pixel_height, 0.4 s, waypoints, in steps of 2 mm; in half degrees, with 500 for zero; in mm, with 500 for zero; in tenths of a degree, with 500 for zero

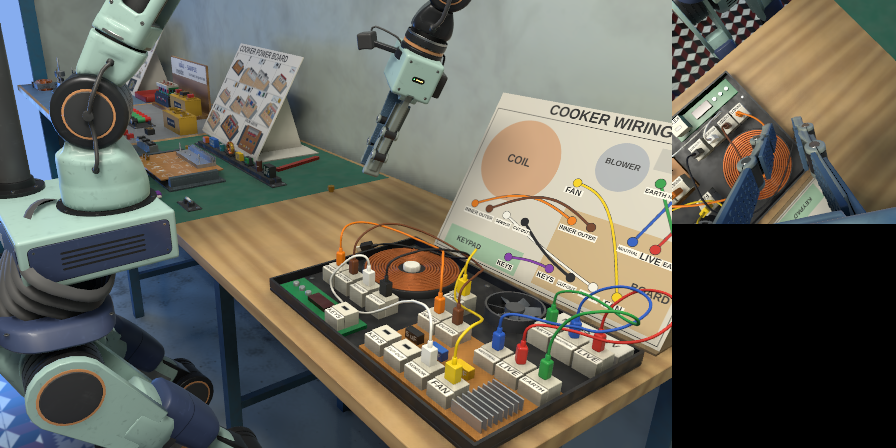R 60 270 942, -36 93 13, -6 -16 99, 25. Base. Camera 1257, 0 38 93, 100 0 0

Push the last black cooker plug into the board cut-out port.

R384175474491517527500 B500500500
